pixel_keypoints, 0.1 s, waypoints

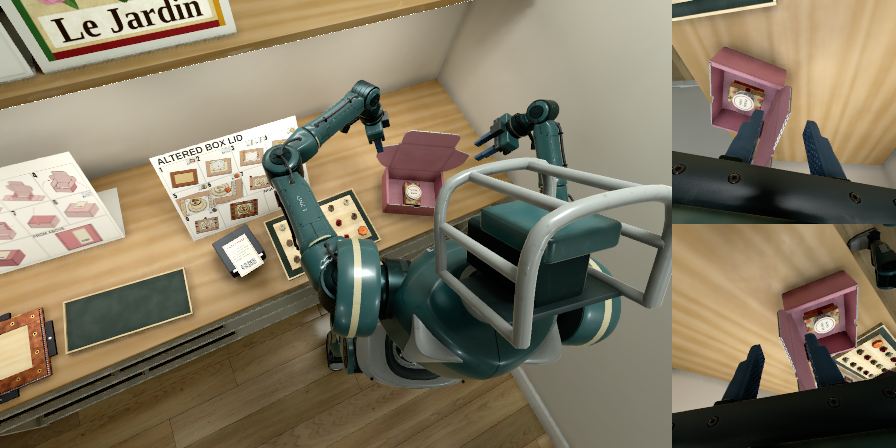R 460 -238 1074, -46 31 83, -17 89 -43, 46. L 134 -258 1051, 28 36 89, -10 -91 40, 45. Base. Camera 1063, 9 -40 -91

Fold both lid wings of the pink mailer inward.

R667367522634388515634404525 L537350526543377518545392528 B500500500
